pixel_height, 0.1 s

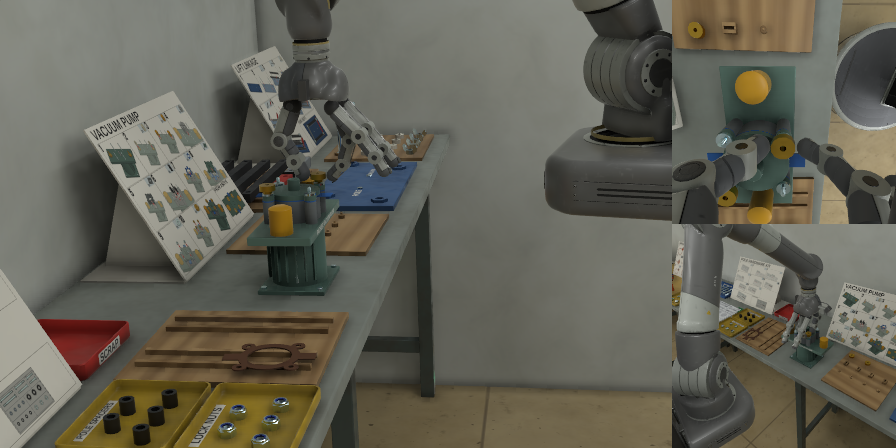R -49 355 1594, 0 100 0, 97 0 -24, 28, tips 0 -27 176, 30 118 162, 0 24 179, -30 115 164. Base. Camera 541, -2 27 96, 100 6 0

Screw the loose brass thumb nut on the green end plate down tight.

R317166187500462500499t500501500i500505496m500500499r500507495 B500500500
